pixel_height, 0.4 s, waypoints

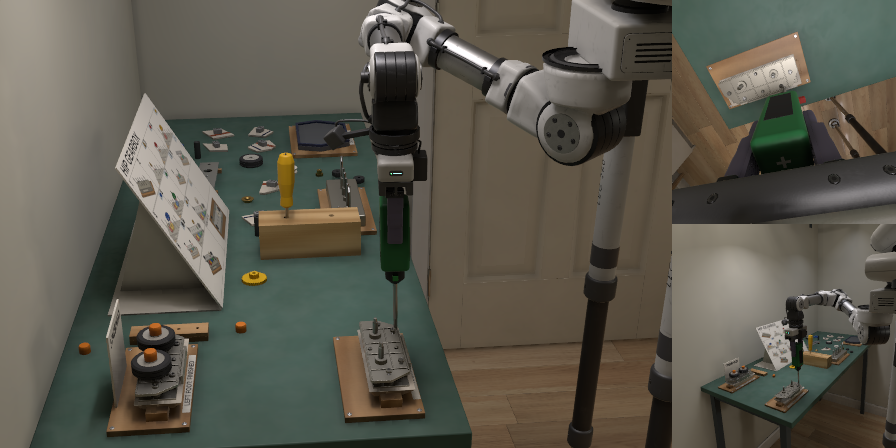R 77 555 1225, 1 100 2, 2 -2 100, 42. Base. Camera 781, -1 41 91, 100 1 0

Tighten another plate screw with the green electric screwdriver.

R393230221498499501490 B499501500
